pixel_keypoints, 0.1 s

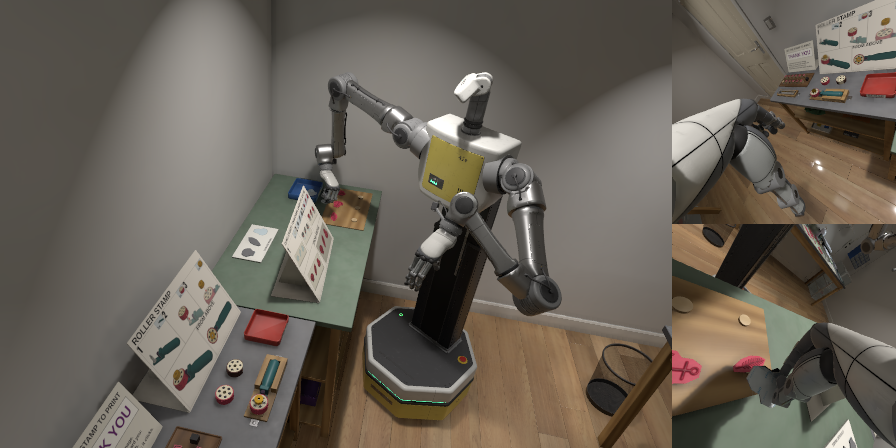R -42 -109 2210, -30 85 44, 62 52 -58, 0, tips 18 42 122, 19 58 124, 7 47 78, -11 43 69. L 256 147 1360, -7 82 57, 72 -36 60, 104, tips 9 10 133, 25 -112 135, 6 -113 135, -11 -113 131. Base. Camera 1273, 8 -82 -57

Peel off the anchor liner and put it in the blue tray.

R487436488479469485483471487t500500500i500500500m500500500r500500500 L593525500597560500572586500 B500500500
